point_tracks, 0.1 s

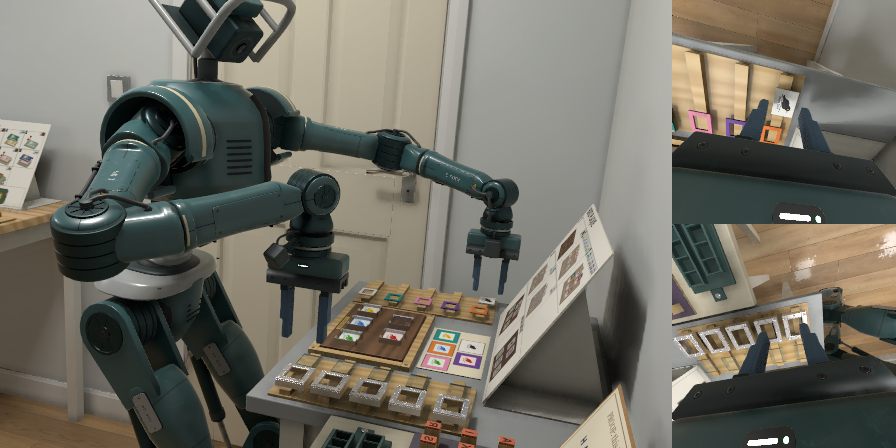R -47 158 970, -7 97 21, -96 -13 27, 43. L 335 137 1441, -7 97 23, 95 13 -28, 43. Base. Camera 1282, 6 -97 -22
0: (308.2, 251.7, 0.944)
1: (323.6, 333.6, 0.961)
2: (283.5, 326.4, 0.978)
10: (494.1, 232.6, 1.414)
11: (502.1, 287.7, 1.432)
12: (472.9, 283.2, 1.450)
base: (0.000, 0.000, 0.000)

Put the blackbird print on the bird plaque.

10: (494.0, 237.5, 1.416)
11: (502.1, 292.5, 1.434)
12: (473.0, 287.9, 1.452)
